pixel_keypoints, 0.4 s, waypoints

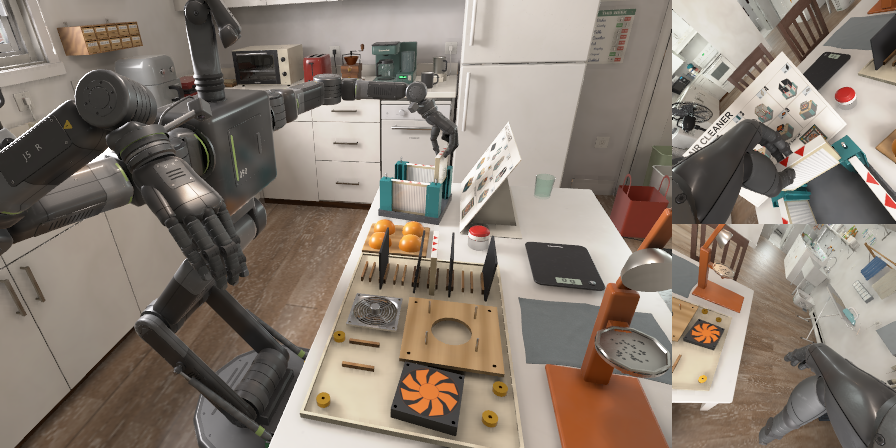R -168 44 556, 6 88 47, 78 26 -57, 96, tips 15 -12 123, 21 106 124, 4 106 125, -13 107 122, -28 104 102. L 366 -244 1418, 5 87 48, -90 -17 40, 10, tips 15 -33 124, 24 -58 125, 6 -58 125, -10 -43 56, -22 -42 51. Base. Camera 1452, -6 -88 -47

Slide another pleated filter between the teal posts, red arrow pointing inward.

R355422500350529500402568500 L607366520601416518606416521t501490496i499506498m500506497r500500500l500500500 B500500500
